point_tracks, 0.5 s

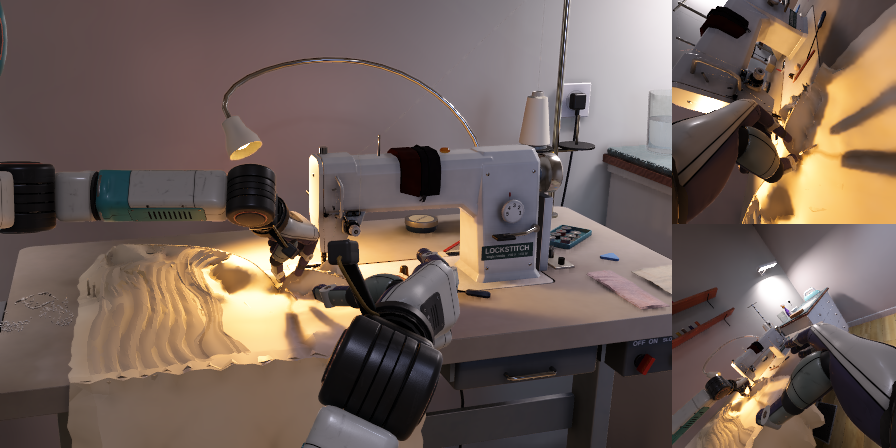R 40 51 821, -43 -10 90, 89 -25 39, 93, tips 15 -10 122, 21 103 119, 4 105 123, -13 105 119, -28 101 98. L -76 77 1387, -20 75 63, -70 34 -63, 0, tips 15 -31 122, 21 -64 123, 6 -29 81, -8 -26 74, -18 -28 68. Camera 532, 1 -96 -29
0: (443.7, 297.6, 0.713)
1: (324.4, 291.8, 0.798)
2: (425.6, 260.2, 0.843)
3: (0.015, -0.010, 0.122)
4: (0.021, 0.103, 0.119)
5: (0.004, 0.105, 0.123)
6: (-0.013, 0.105, 0.119)
7: (-0.028, 0.101, 0.098)
10: (301.4, 214.6, 1.312)
11: (283.9, 272.6, 1.380)
12: (293.0, 267.9, 1.393)
13: (0.015, -0.031, 0.122)
14: (0.021, -0.064, 0.123)
15: (0.006, -0.029, 0.081)
16: (-0.008, -0.026, 0.074)
17: (-0.018, -0.028, 0.068)

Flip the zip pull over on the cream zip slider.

0: (443.7, 297.8, 0.713)
1: (324.5, 292.0, 0.799)
2: (425.6, 260.3, 0.843)
10: (302.5, 237.5, 1.326)
11: (284.8, 293.8, 1.395)
12: (293.7, 289.0, 1.408)
15: (0.006, -0.028, 0.082)
16: (-0.009, -0.026, 0.074)
17: (-0.016, -0.029, 0.068)
